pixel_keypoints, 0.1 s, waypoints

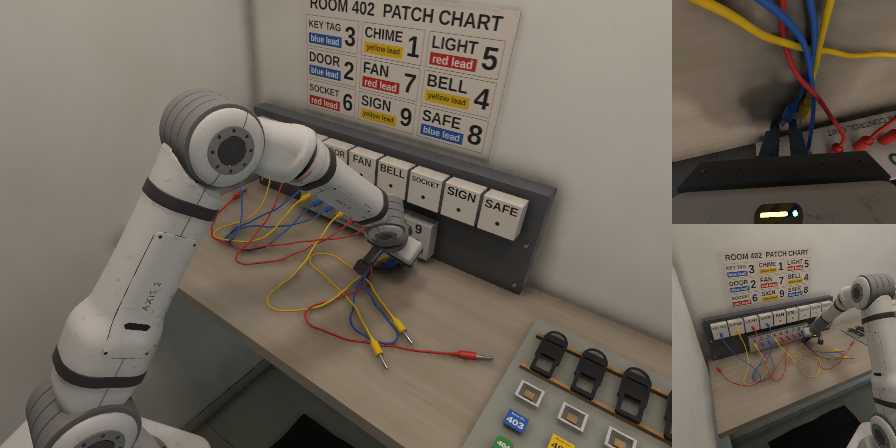R 142 76 991, 25 40 88, -77 -48 43, 12. Camera 608, 2 -85 -53

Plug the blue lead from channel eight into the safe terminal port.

R555520500566553503558546498
